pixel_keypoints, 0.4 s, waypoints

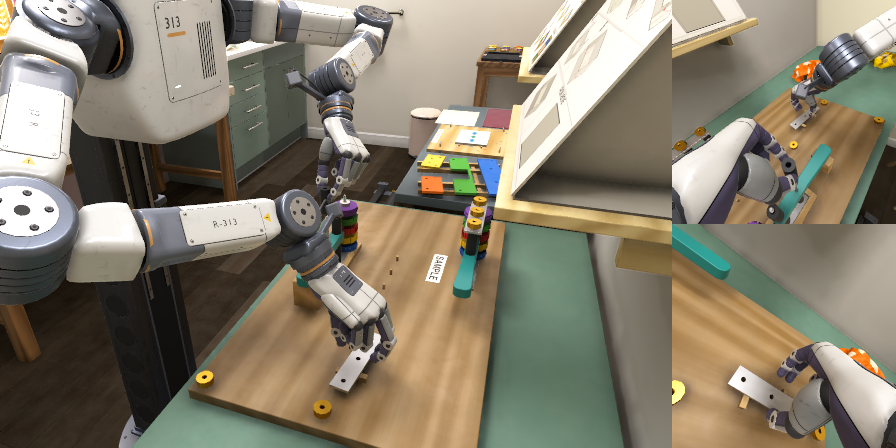R 36 182 741, 1 89 46, 88 21 -42, 43, tips 15 18 124, 23 75 125, 6 76 126, -10 40 66, -21 39 60. L -15 -59 898, -32 93 19, -63 -36 69, 6, tips 15 -32 125, 16 -60 125, 7 -45 63, -10 -43 56, -22 -42 51. Base. Camera 567, -1 -89 -46

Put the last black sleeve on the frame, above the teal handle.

R523580500503668501542689498t500500500i500500500r500500500l500500500 L514364510489455504495459508t500488497i502511496m500500500r500500500l501501501 B500500500
